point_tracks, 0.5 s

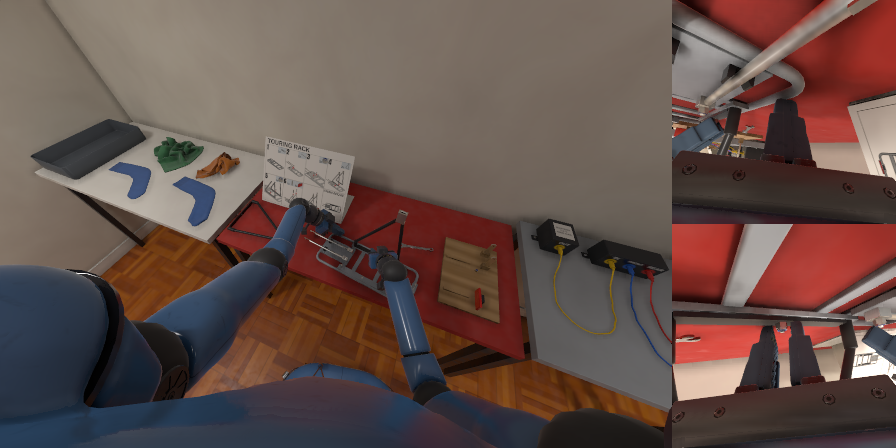R 159 111 896, -7 -16 98, -100 7 -6, 16. L 19 35 964, 70 43 57, -2 -79 61, 0. Base. Camera 805, 0 -62 -78
0: (383.2, 260.5, 0.778)
1: (379.2, 250.5, 0.897)
2: (370.4, 251.2, 0.895)
10: (318.7, 218.9, 0.895)
11: (339.4, 229.2, 0.970)
12: (339.5, 233.0, 0.957)
base: (0.000, 0.000, 0.000)

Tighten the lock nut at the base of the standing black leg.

0: (383.9, 260.3, 0.780)
1: (377.1, 250.4, 0.899)
2: (372.2, 251.0, 0.897)
10: (318.8, 219.9, 0.899)
11: (339.2, 230.3, 0.974)
12: (339.3, 234.1, 0.962)
